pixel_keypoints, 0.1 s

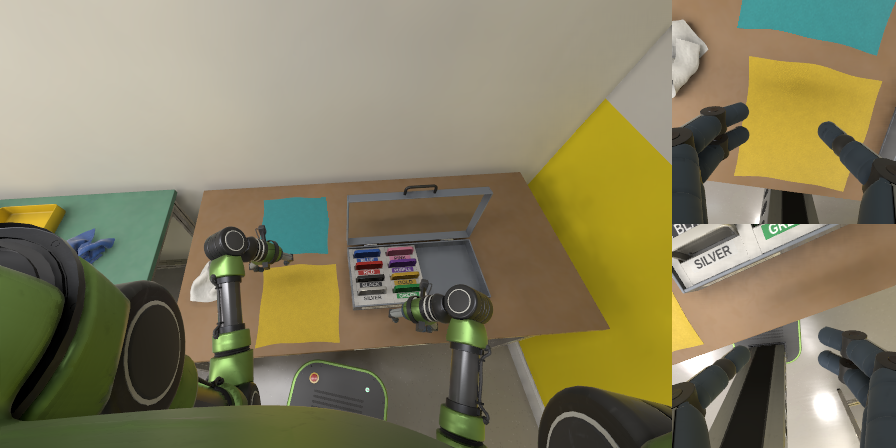R 209 277 773, 0 53 85, 98 17 -10, 59, tips 0 -39 146, 12 38 146, -12 38 146. L -196 125 857, -3 38 93, 99 -12 8, 60, tips 0 39 146, 12 -39 147, -12 -38 147. Base. Camera 1825, -1 -53 -85

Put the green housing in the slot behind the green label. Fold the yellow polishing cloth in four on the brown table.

R581627500558640499583648500t500500500i500501500m500500500 L427542502447555501424561502t500500500m500501500 B495536558
